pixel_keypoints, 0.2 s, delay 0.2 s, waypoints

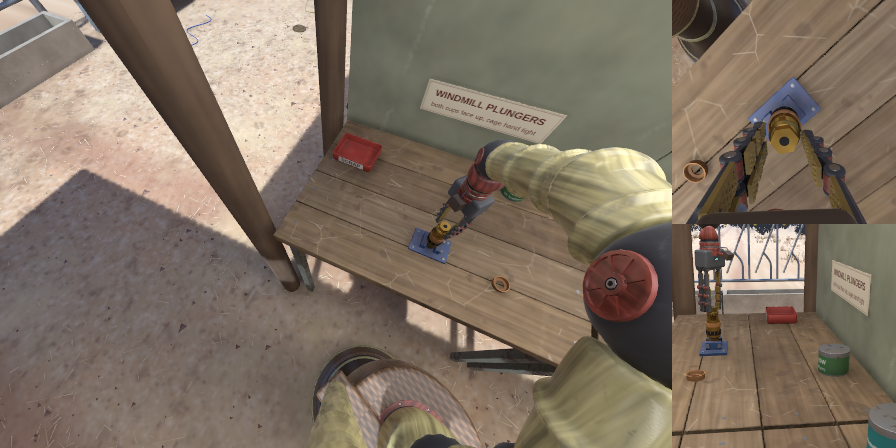R 328 3 764, 0 47 88, -42 -80 43, 43. Base. Camera 1715, 0 -47 -88

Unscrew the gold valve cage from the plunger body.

R627467500605512501612488499 B500500500
